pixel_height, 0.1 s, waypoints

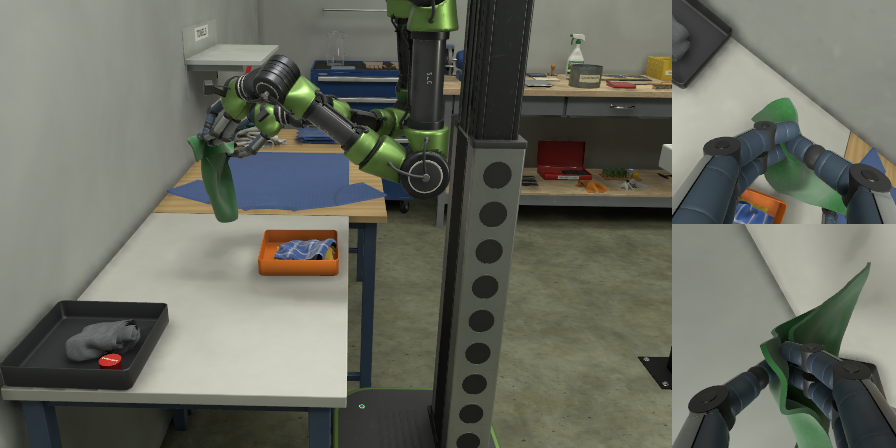R -255 394 1490, -76 64 -13, 62 66 -43, 0, tips 0 -8 146, 12 5 147, -12 5 147. L -278 322 1318, -63 76 16, -32 -44 84, 0, tips 0 10 142, 12 4 143, -12 -3 147. Base. Camera 686, 0 37 93, 100 -1 0

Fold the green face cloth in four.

R232139316521483496500t500523487i500484491m500482490 L214152333505488492501t500487494i500507496m500517491 B500500500
